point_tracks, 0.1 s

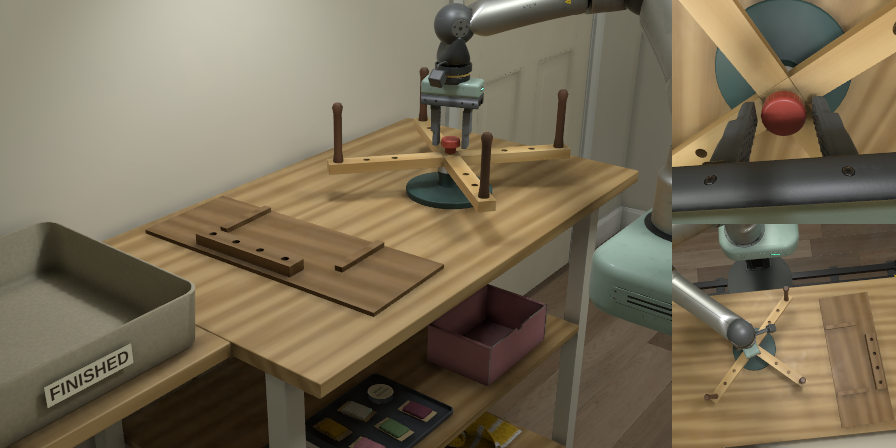R 222 -162 1758, 2 91 41, -93 -14 34, 46. Base. Camera 687, -2 -91 -41
0: (451.9, 78.5, 1.708)
1: (466.5, 140.9, 1.746)
2: (433.0, 137.3, 1.769)
base: (0.000, 0.000, 0.000)

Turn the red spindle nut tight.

0: (451.9, 78.5, 1.708)
1: (466.6, 138.4, 1.760)
2: (432.7, 139.8, 1.755)
